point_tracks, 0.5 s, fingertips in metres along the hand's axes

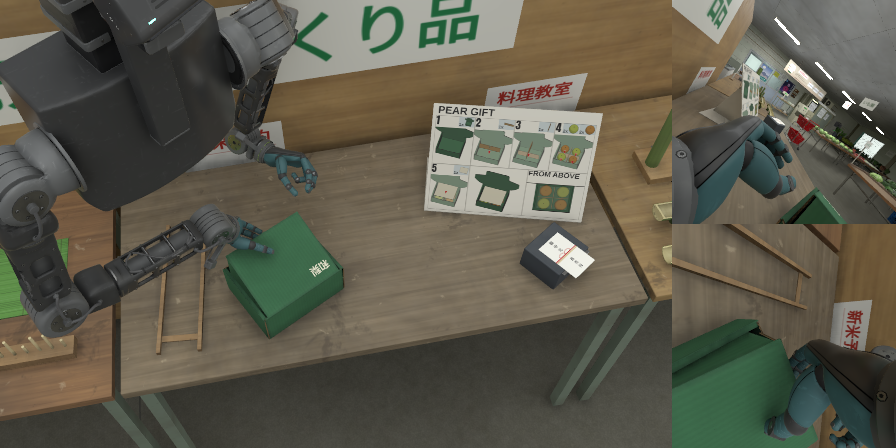R -183 53 1700, 76 32 57, -51 -25 82, 67, tips 16 6 124, 21 89 125, 4 87 125, -12 88 122. L -88 -88 1752, 30 90 -30, -95 31 0, 18, tips 15 -30 125, 24 -64 126, 7 -63 125, -10 -40 66. Base. Camera 2349, -4 -57 -82
0: (218.5, 229.4, 1.631)
1: (268.1, 249.6, 1.664)
2: (252.9, 239.9, 1.736)
3 thumb: (0.016, 0.006, 0.124)
4 index: (0.021, 0.089, 0.125)
5 middle: (0.004, 0.087, 0.125)
6 ring: (-0.012, 0.088, 0.122)
10: (286.6, 146.7, 1.788)
11: (292.7, 190.5, 1.752)
12: (307.2, 185.7, 1.752)
13 thumb: (0.015, -0.030, 0.125)
14 index: (0.024, -0.064, 0.126)
15 middle: (0.007, -0.063, 0.125)
16 ring: (-0.010, -0.040, 0.066)
base: (0.000, 0.000, 0.000)

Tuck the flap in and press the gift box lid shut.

0: (215.8, 228.9, 1.638)
1: (266.2, 249.7, 1.667)
2: (249.2, 238.4, 1.747)
3 thumb: (0.015, -0.002, 0.124)
4 index: (0.021, 0.096, 0.125)
5 middle: (0.004, 0.095, 0.125)
6 ring: (-0.012, 0.096, 0.122)
10: (286.6, 146.6, 1.788)
11: (292.7, 190.5, 1.752)
12: (307.2, 185.7, 1.752)
13 thumb: (0.015, -0.030, 0.124)
14 index: (0.024, -0.063, 0.125)
15 middle: (0.007, -0.063, 0.126)
